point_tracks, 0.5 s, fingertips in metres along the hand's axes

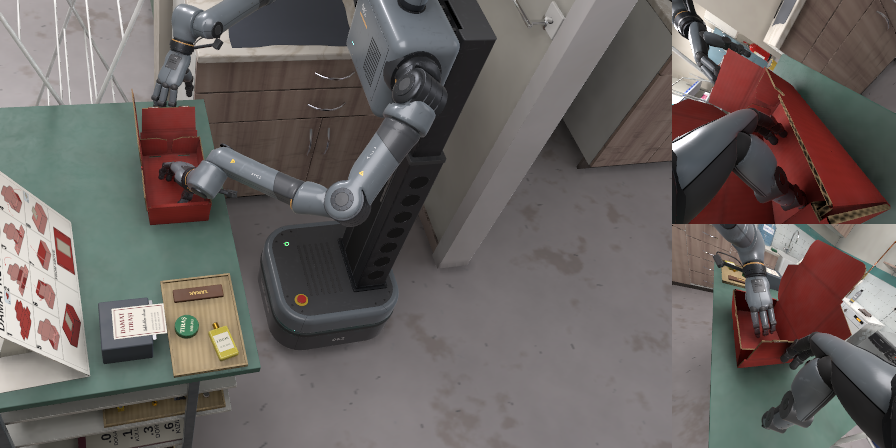R -425 -332 1980, -6 65 76, -43 67 -61, 76, tips 17 0 123, 28 93 125, 6 93 125, -17 93 121. L -422 -84 1919, -53 54 66, 25 84 -49, 81, tips 16 3 123, 28 -95 125, 6 -95 125, -17 -94 121. Base. Camera 1580, 20 -57 -79
0: (173.9, 65.2, 1.889)
1: (188.4, 91.2, 2.009)
2: (168.7, 111.3, 1.950)
3 thumb: (0.017, 0.000, 0.123)
4 index: (0.028, 0.093, 0.125)
5 middle: (0.006, 0.093, 0.125)
6 ring: (-0.017, 0.093, 0.121)
10: (193.3, 164.4, 1.840)
11: (178.0, 207.1, 1.895)
12: (172.5, 175.9, 1.944)
13 thumb: (0.016, 0.003, 0.123)
14 index: (0.028, -0.095, 0.125)
15 middle: (0.006, -0.095, 0.125)
16 ring: (-0.017, -0.094, 0.121)
base: (0.000, 0.000, 0.000)

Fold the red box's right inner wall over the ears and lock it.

0: (173.2, 83.2, 1.845)
1: (179.3, 104.6, 1.969)
2: (168.7, 129.4, 1.910)
4 index: (0.028, 0.094, 0.124)
10: (192.6, 169.2, 1.850)
11: (177.5, 209.4, 1.908)
12: (172.7, 183.0, 1.950)
13 thumb: (0.021, 0.001, 0.124)
14 index: (0.028, -0.091, 0.125)
16 ring: (-0.017, -0.095, 0.121)
